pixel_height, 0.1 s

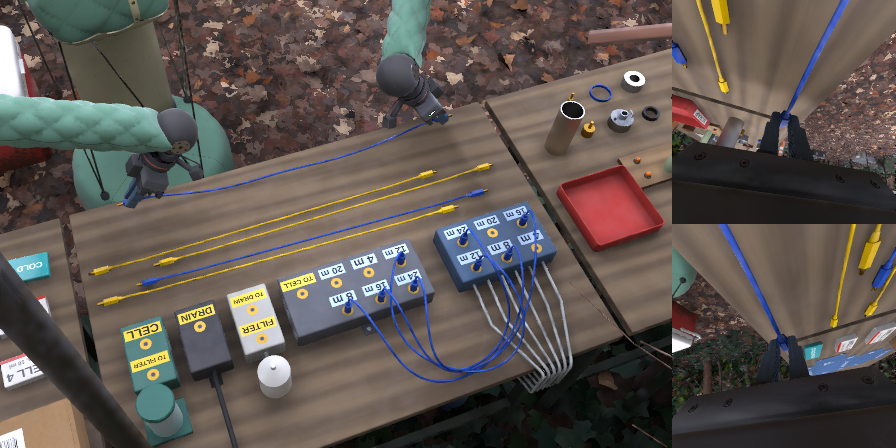R -402 1227 820, -55 81 -21, 27 -6 -96, 13. L 265 1227 1059, 56 81 19, -40 7 91, 13. Camera 1305, 2 85 53, 100 -2 0

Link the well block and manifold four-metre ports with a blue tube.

R141193127492514483487 L452110127482487508487
